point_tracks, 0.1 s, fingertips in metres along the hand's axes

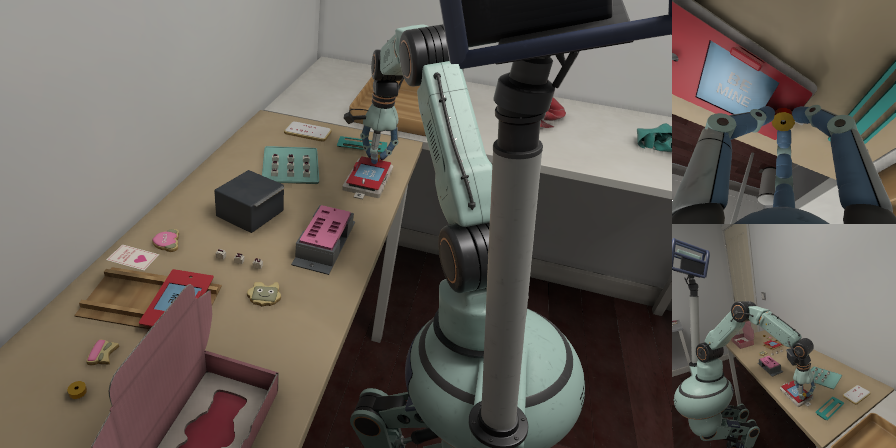R 110 -187 1491, -7 81 58, 26 -55 79, 21, tips 0 -20 146, 16 10 146, -14 8 146. Base. Camera 1595, 7 -81 -58
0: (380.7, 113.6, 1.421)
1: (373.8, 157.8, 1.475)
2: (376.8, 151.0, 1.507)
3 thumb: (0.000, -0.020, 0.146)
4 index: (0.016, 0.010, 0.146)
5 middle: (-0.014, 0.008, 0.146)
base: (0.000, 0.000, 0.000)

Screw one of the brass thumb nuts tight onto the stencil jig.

0: (380.9, 113.9, 1.420)
1: (372.2, 156.2, 1.481)
2: (378.6, 153.3, 1.497)
3 thumb: (0.000, -0.014, 0.143)
4 index: (0.005, 0.003, 0.141)
5 middle: (-0.004, 0.002, 0.140)
